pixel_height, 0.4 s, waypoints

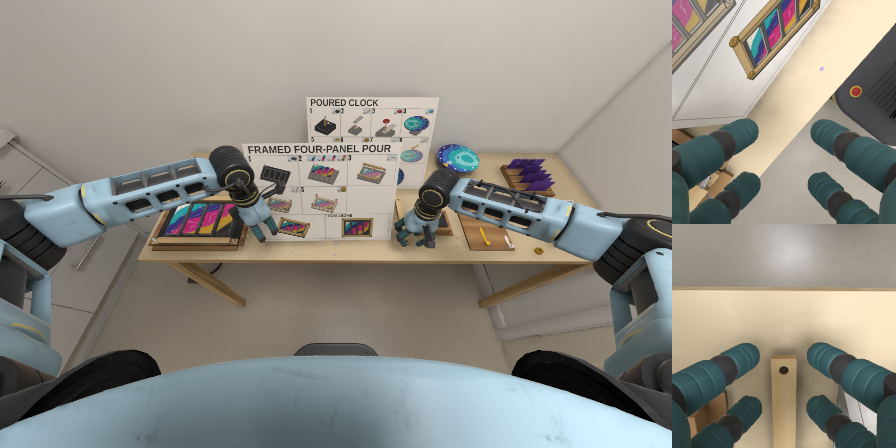R 225 590 326, 0 100 0, -100 0 -1, 26, tips 19 -22 131, 19 21 131, -19 22 131, -19 -22 131. L -198 525 317, 0 100 -1, 60 -1 -80, 29, tips 18 23 131, 19 -23 131, -19 -22 131, -19 23 131. Base. Head 0 57. Camera 646, 0 84 54, 100 0 0

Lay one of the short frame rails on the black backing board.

R407243020500500500501t500500500i500500500m500500500r500500500 L263228121500500500501t500500500i500500500m500500500r500500500 B500500500 E501500
